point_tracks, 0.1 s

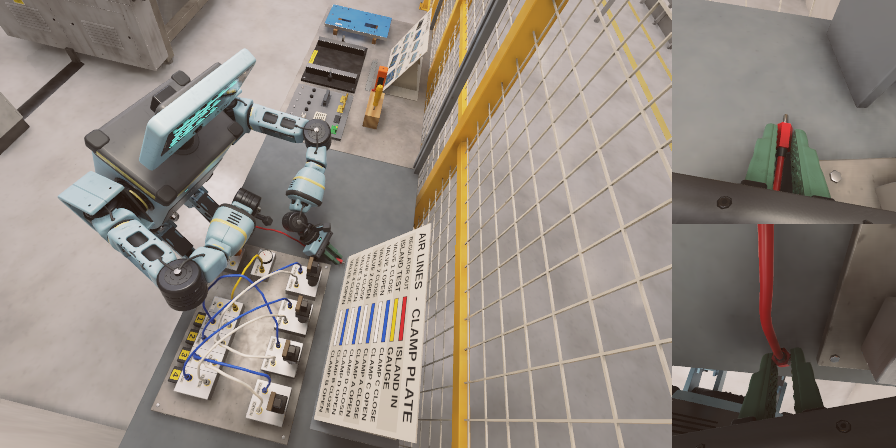R -351 16 1147, -39 39 83, 7 92 -40, 15. L 4 124 1155, 68 63 37, -42 75 -51, 15. Base. Camera 1062, 11 -51 -85
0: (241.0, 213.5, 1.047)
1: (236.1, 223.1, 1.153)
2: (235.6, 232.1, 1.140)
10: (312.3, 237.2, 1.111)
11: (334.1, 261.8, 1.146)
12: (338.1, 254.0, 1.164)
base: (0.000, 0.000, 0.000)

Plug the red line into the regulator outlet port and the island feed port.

0: (240.5, 212.6, 1.039)
1: (235.6, 224.3, 1.143)
2: (235.3, 229.6, 1.135)
10: (313.2, 235.9, 1.105)
11: (335.7, 258.5, 1.149)
12: (337.9, 253.8, 1.159)
